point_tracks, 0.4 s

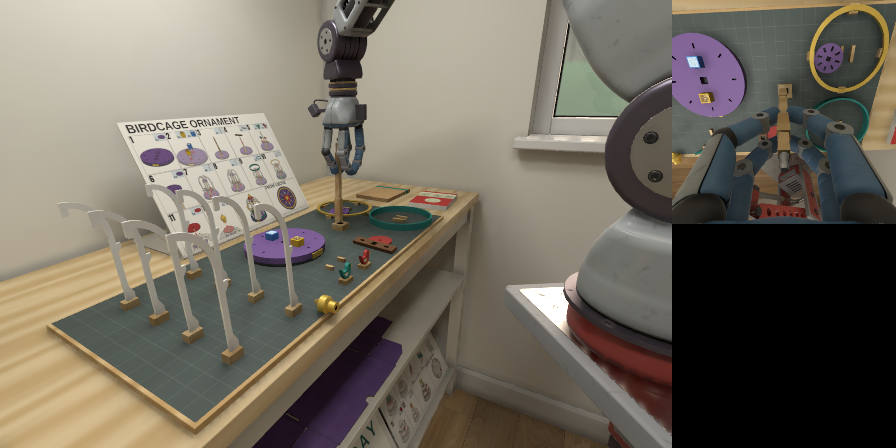R 19 -123 816, 3 94 33, 56 -29 78, 4, tips 18 -10 146, 18 10 146, -18 5 145, -18 -4 145. Base. Camera 1105, -2 -95 -33
0: (342.4, 110.5, 0.777)
1: (340.6, 168.1, 0.807)
2: (346.5, 166.3, 0.825)
3: (0.018, -0.010, 0.146)
4: (0.018, 0.010, 0.146)
5: (-0.018, 0.005, 0.145)
6: (-0.018, -0.004, 0.145)
base: (0.000, 0.000, 0.000)

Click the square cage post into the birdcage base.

0: (320.9, 90.0, 0.722)
1: (320.5, 152.5, 0.754)
2: (326.1, 151.2, 0.769)
3: (0.018, 0.020, 0.126)
4: (0.018, -0.033, 0.113)
5: (-0.018, -0.033, 0.114)
6: (-0.018, 0.036, 0.113)
